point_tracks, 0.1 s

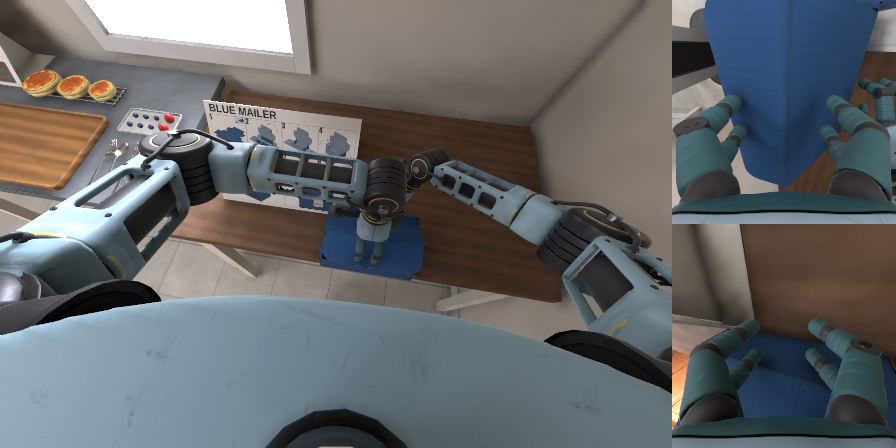R 128 -62 762, -37 32 87, 91 30 28, 49, tips 18 -33 131, 19 33 131, -19 33 131, -19 -33 131. L 78 33 595, 1 41 91, 18 -90 40, 86, tips 19 50 131, 19 -52 131, -19 -51 131, -19 50 131. Base. Head 6 66. Camera 1519, 0 -41 -91
0: (401.2, 184.5, 0.657)
1: (367.4, 198.7, 0.753)
2: (387.2, 206.1, 0.772)
3: (0.018, -0.033, 0.131)
4: (0.019, 0.033, 0.131)
5: (-0.019, 0.033, 0.131)
6: (-0.019, -0.033, 0.131)
10: (375.0, 214.5, 0.485)
11: (370.7, 217.1, 0.616)
12: (365.2, 258.5, 0.573)
13: (0.019, 0.050, 0.131)
14: (0.019, -0.052, 0.131)
15: (-0.019, -0.051, 0.131)
16: (-0.019, 0.050, 0.131)
base: (0.000, 0.000, 0.000)
head: (0.106, 1.150)

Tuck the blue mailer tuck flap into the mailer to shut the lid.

0: (401.3, 184.3, 0.657)
1: (367.3, 198.6, 0.752)
2: (387.3, 206.0, 0.772)
4: (0.019, 0.034, 0.131)
10: (374.9, 224.4, 0.510)
11: (370.6, 222.9, 0.641)
12: (365.2, 263.4, 0.602)
14: (0.019, -0.051, 0.131)
